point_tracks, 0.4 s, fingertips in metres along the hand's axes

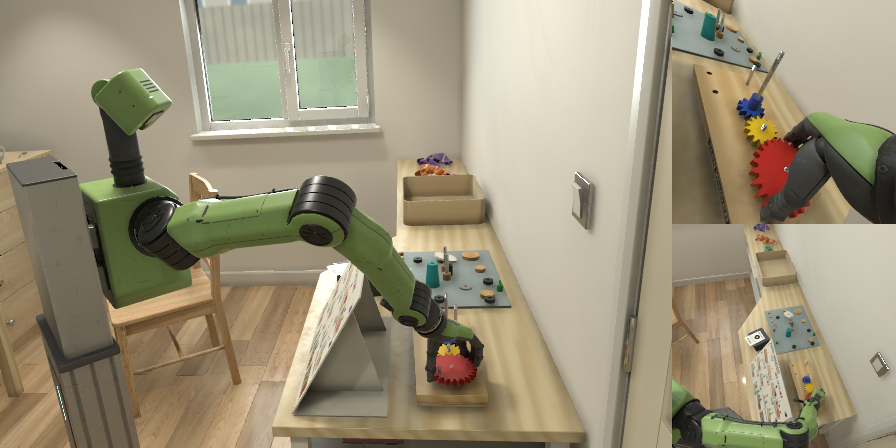R 239 296 1193, 10 93 36, 83 -27 48, 91, tips 15 -7 124, 21 102 125, 4 96 126, -12 95 122. Base. Camera 737, -6 -94 -32
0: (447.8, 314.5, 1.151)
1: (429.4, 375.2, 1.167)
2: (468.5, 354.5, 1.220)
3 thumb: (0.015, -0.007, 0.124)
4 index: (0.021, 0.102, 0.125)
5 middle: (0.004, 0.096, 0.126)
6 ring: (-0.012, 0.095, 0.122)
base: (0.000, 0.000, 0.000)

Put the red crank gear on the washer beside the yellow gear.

0: (447.8, 317.4, 1.155)
1: (431.4, 376.2, 1.175)
2: (467.2, 359.8, 1.216)
3 thumb: (0.014, 0.023, 0.125)
4 index: (0.022, 0.093, 0.127)
5 middle: (0.005, 0.085, 0.126)
6 ring: (-0.013, 0.089, 0.123)
base: (0.000, 0.000, -0.001)
